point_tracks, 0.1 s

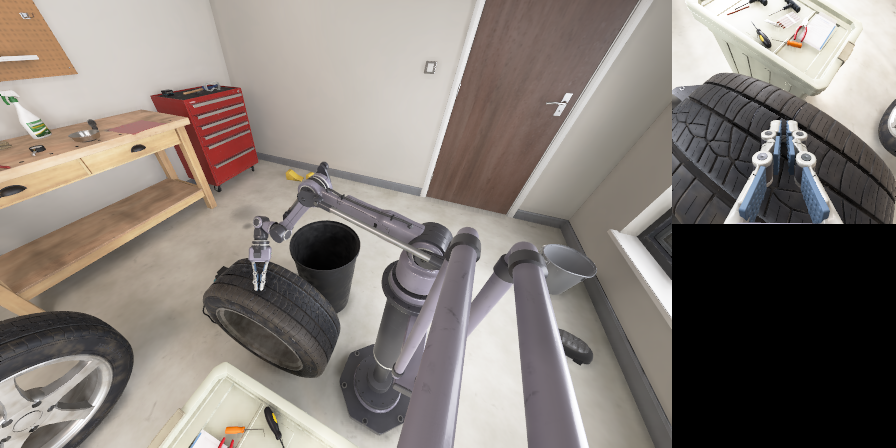R -290 231 848, -3 100 -3, -98 -3 -19, 5. Camera 1396, 0 -76 -64
0: (259.4, 252.3, 0.851)
1: (261.7, 284.0, 0.850)
2: (254.8, 284.2, 0.845)

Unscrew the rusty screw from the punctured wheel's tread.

0: (258.8, 254.6, 0.853)
1: (262.0, 285.7, 0.858)
2: (256.5, 286.1, 0.853)
